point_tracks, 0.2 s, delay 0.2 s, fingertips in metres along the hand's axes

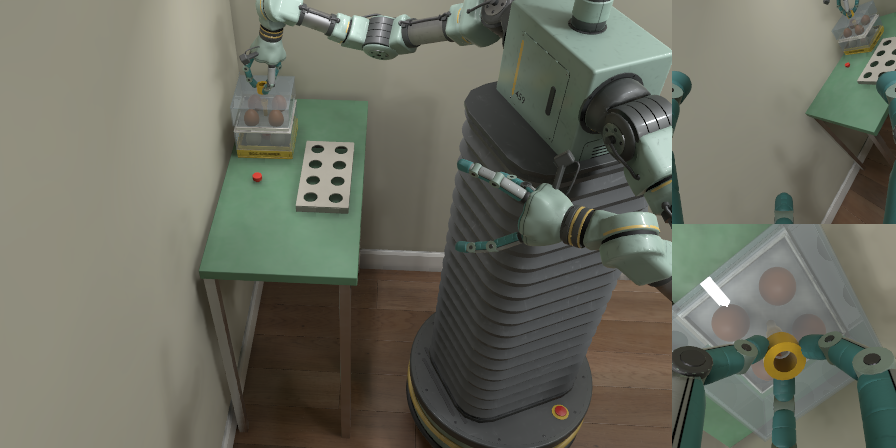R -196 -375 1818, -20 68 71, -35 -72 59, 25, tips 0 -21 146, 19 11 146, -16 9 146. L 226 -42 1072, -76 -28 59, 65 -42 64, 142, tips 0 82 147, 71 -41 147, -71 -41 147. Base. Camera 1217, -1 -70 -71
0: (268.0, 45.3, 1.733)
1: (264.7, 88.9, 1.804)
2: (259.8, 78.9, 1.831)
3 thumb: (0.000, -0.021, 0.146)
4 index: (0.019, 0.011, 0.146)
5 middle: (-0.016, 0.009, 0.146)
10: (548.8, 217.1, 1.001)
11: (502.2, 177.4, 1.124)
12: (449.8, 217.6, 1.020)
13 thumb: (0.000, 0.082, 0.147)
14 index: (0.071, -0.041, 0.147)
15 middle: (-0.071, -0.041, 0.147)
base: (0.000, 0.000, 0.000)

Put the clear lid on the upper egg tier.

0: (268.9, 49.9, 1.742)
1: (264.6, 91.4, 1.818)
2: (261.5, 84.8, 1.836)
3 thumb: (0.000, -0.002, 0.137)
4 index: (-0.003, -0.004, 0.133)
5 middle: (0.004, -0.004, 0.133)
10: (549.0, 217.1, 1.001)
11: (502.4, 177.4, 1.124)
12: (450.0, 217.5, 1.020)
